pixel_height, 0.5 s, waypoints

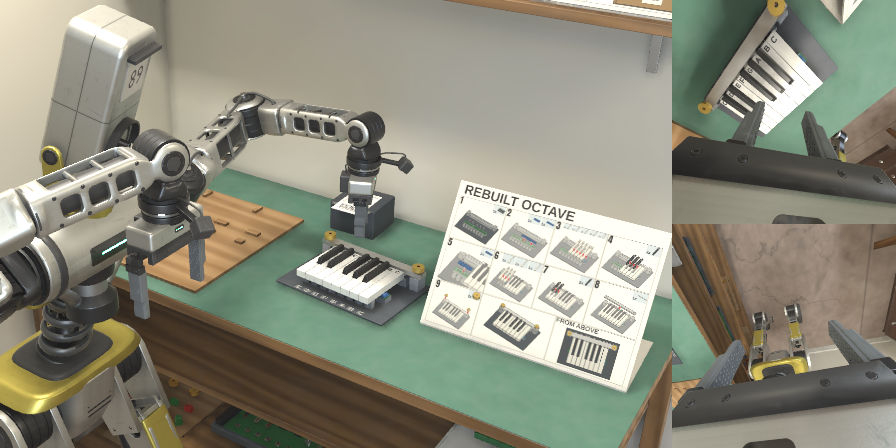R -223 692 1132, 0 100 0, -52 0 -86, 110. L 69 861 1677, -1 100 0, -13 0 -99, 50. Base. Camera 1033, 1 46 89, 100 -2 0

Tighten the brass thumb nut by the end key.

done
